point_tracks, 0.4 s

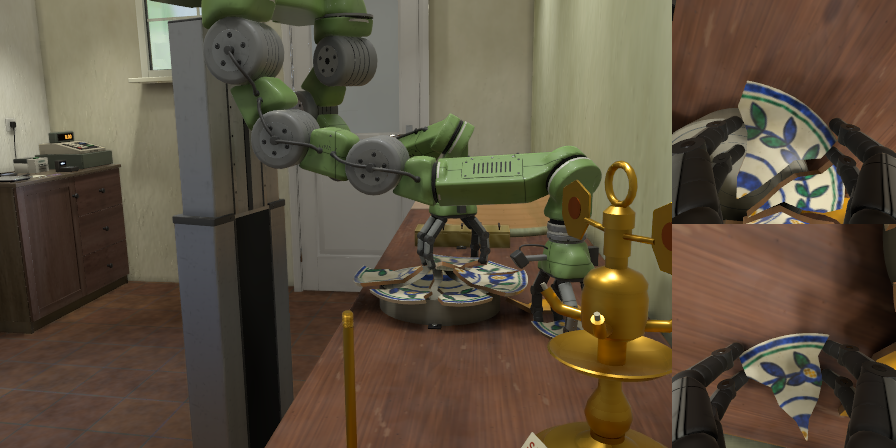R 374 171 1032, 4 98 19, -14 -18 97, 88, tips 18 -53 146, 18 51 146, -18 51 146, -18 -50 146. L 244 72 1309, 4 98 18, 97 -8 23, 97, tips 19 58 147, 18 -55 147, -18 -55 147, -18 59 147. Base. Camera 392, -3 -98 -19
0: (564.8, 256.3, 1.009)
1: (579.2, 339.0, 0.979)
2: (547.2, 316.4, 1.084)
3: (0.018, -0.053, 0.146)
4: (0.018, 0.051, 0.146)
5: (-0.018, 0.051, 0.146)
6: (-0.018, -0.050, 0.146)
10: (451.7, 200.7, 1.288)
11: (477.5, 255.0, 1.323)
12: (425.9, 260.1, 1.296)
13: (0.019, 0.058, 0.147)
14: (0.018, -0.055, 0.147)
15: (-0.018, -0.055, 0.147)
16: (-0.018, 0.059, 0.147)
base: (0.000, 0.000, 0.000)

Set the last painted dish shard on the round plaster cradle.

0: (564.6, 257.7, 1.009)
1: (577.6, 339.5, 0.983)
2: (547.9, 318.4, 1.081)
3: (0.018, -0.046, 0.146)
4: (0.018, 0.050, 0.146)
5: (-0.018, 0.050, 0.147)
6: (-0.018, -0.050, 0.147)
10: (451.8, 200.9, 1.287)
11: (478.2, 255.1, 1.323)
12: (425.4, 260.4, 1.295)
14: (0.018, -0.056, 0.146)
16: (-0.018, 0.057, 0.147)
